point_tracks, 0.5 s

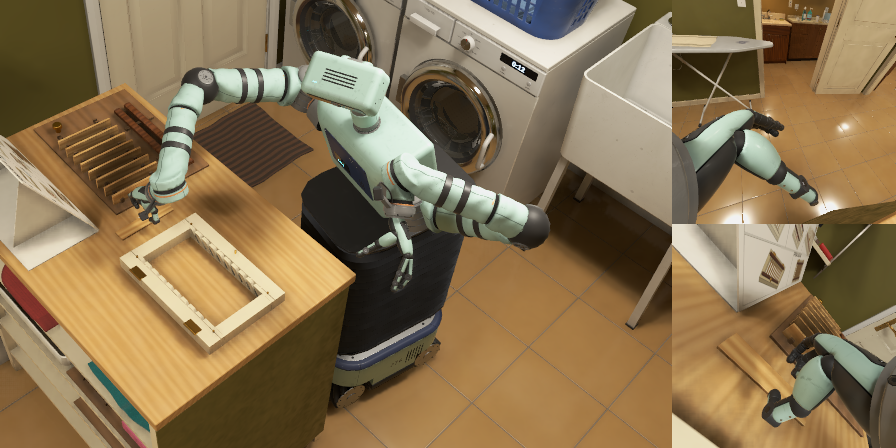R -475 -21 1962, -10 66 74, -71 -57 41, 28, tips 13 11 91, 13 68 91, 5 37 62. L 86 95 1616, -66 73 19, -70 -69 19, 81, tips 13 10 103, 18 -89 104, 3 -89 105. Base. Camera 1505, 10 -67 -74
0: (139.6, 180.4, 1.873)
1: (149.6, 220.0, 1.952)
2: (137.7, 209.0, 1.972)
3: (0.013, 0.011, 0.091)
4: (0.013, 0.068, 0.091)
5: (0.005, 0.037, 0.062)
10: (416.8, 226.7, 1.593)
11: (359.5, 252.4, 1.625)
12: (394.7, 286.7, 1.607)
13: (0.013, 0.010, 0.103)
14: (0.018, -0.089, 0.104)
15: (0.003, -0.089, 0.105)
base: (0.000, 0.000, 0.000)

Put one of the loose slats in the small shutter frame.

0: (139.9, 186.3, 1.886)
1: (149.9, 225.5, 1.965)
2: (138.0, 214.5, 1.985)
3: (0.013, 0.011, 0.090)
10: (416.7, 226.8, 1.593)
11: (359.4, 252.5, 1.625)
12: (394.5, 286.8, 1.607)
